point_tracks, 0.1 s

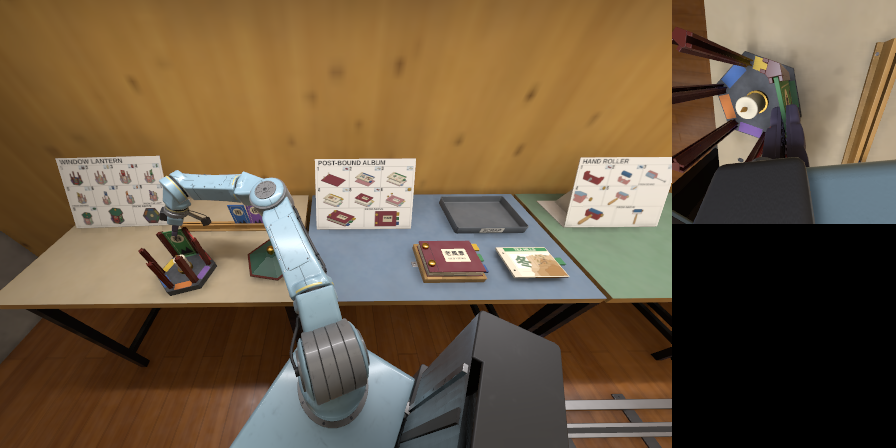R -566 28 816, -42 74 53, -30 -66 69, 3. Camera 738, 0 -72 -69
0: (176.2, 204.3, 0.753)
1: (173.5, 233.1, 0.809)
2: (174.6, 228.7, 0.824)

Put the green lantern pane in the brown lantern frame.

0: (176.2, 204.8, 0.754)
1: (173.2, 234.8, 0.805)
2: (175.0, 228.0, 0.829)
